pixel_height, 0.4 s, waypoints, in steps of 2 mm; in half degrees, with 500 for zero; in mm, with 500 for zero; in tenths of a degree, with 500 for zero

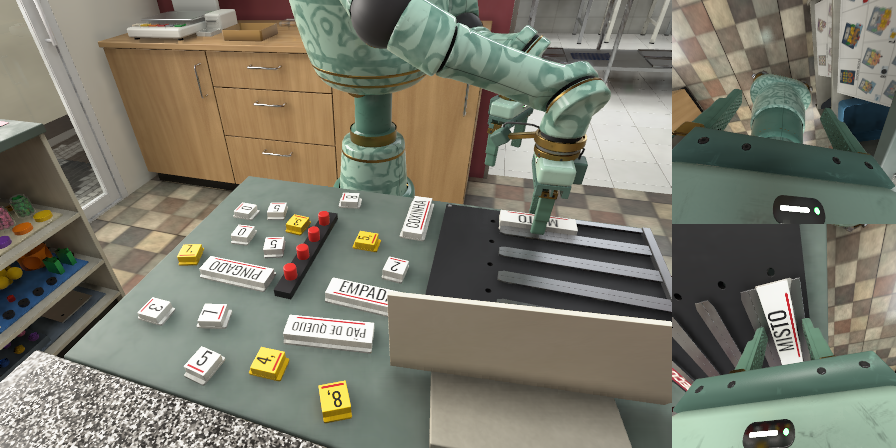R 323 416 571, 0 100 0, 33 0 95, 50. L 352 418 832, 0 100 0, -71 0 -71, 110. Base. Camera 1312, -3 58 81, 100 6 0

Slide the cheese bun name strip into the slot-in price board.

R541199465500500500500 L503149447 B500500500
